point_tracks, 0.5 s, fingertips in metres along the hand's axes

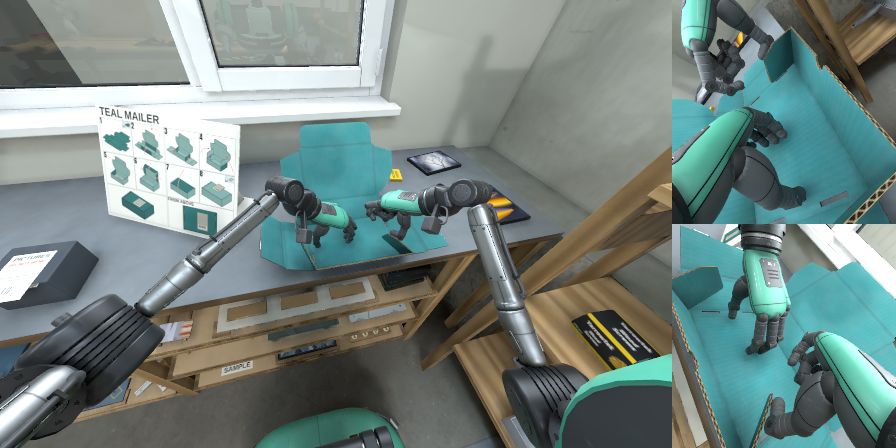R 118 10 575, -18 61 77, -75 -59 29, 28, tips 17 17 107, 16 77 107, 6 44 75, -10 40 66, -21 39 60. L -7 46 606, -5 62 78, -96 18 -21, 67, tips 14 -5 124, 20 -88 125, 4 -87 125, -12 -90 122, -28 -90 109. Base. Head -12 36. Camera 1261, 3 -70 -71
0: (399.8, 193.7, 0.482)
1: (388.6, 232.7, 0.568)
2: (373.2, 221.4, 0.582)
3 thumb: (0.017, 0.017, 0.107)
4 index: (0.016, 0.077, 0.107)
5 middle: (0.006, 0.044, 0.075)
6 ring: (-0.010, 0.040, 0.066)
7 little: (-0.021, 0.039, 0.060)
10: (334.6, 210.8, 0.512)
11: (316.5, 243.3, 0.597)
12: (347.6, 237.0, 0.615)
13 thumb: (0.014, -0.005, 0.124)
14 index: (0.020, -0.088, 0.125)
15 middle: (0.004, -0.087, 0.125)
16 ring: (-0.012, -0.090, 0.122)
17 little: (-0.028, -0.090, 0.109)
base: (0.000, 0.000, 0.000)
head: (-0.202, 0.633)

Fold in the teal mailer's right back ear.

0: (435.6, 170.9, 0.537)
1: (419.5, 213.9, 0.606)
2: (406.2, 202.8, 0.630)
3 thumb: (0.016, 0.016, 0.106)
4 index: (0.015, 0.077, 0.107)
7 little: (-0.020, 0.039, 0.060)
10: (334.7, 213.8, 0.520)
11: (316.6, 245.6, 0.604)
12: (347.2, 239.5, 0.622)
13 thumb: (0.015, -0.007, 0.125)
14 index: (0.021, -0.088, 0.126)
15 middle: (0.004, -0.088, 0.125)
17 little: (-0.028, -0.092, 0.109)
base: (0.000, 0.000, -0.001)
